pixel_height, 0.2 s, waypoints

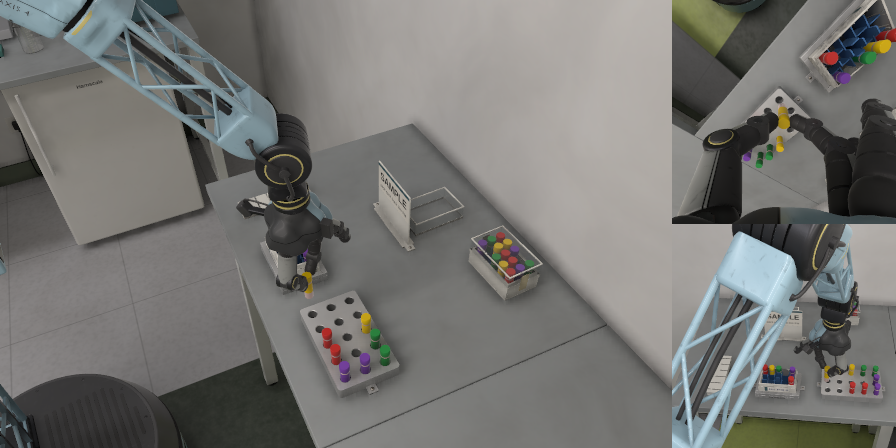R -95 777 706, 3 100 5, 41 -6 91, 13, tips 0 -19 176, 30 107 171, 0 17 178, -30 106 171. Base. Camera 910, -4 68 73, 100 5 0

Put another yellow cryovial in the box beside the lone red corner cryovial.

R299256154500515500488t500508497i500498501m500489496r500493504
